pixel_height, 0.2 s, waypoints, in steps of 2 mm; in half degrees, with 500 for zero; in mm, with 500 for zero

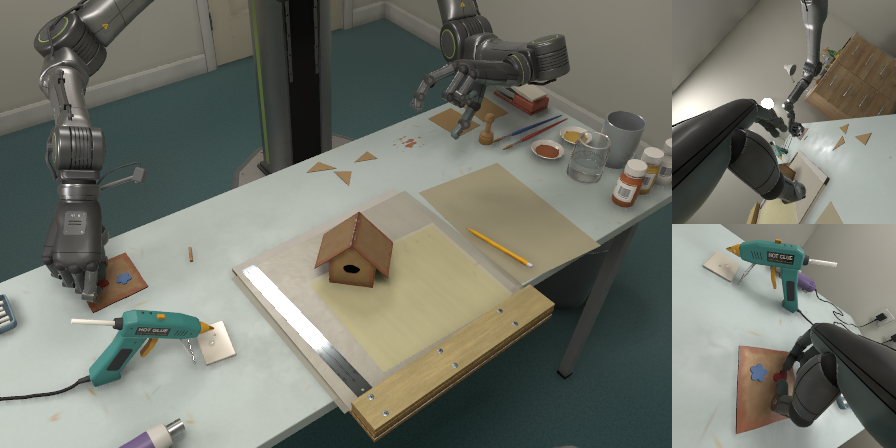R -419 816 721, -9 100 -2, 8 -1 -100, 9, tips 21 36 128, 21 72 130, 7 53 77, -12 50 68, -26 49 62. L 202 670 1042, -57 71 -42, 77 63 2, 90, tips 18 -2 148, 28 -109 150, 7 -109 149, -12 -48 79, -25 -46 71. Camera 1557, 0 68 74, 100 0 0

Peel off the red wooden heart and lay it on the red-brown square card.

R097288370500500501491t501505498i501495498m500500500r500500500l501499501 L437116443500499501499t500500500i500500500m500501500r500500500l500500500
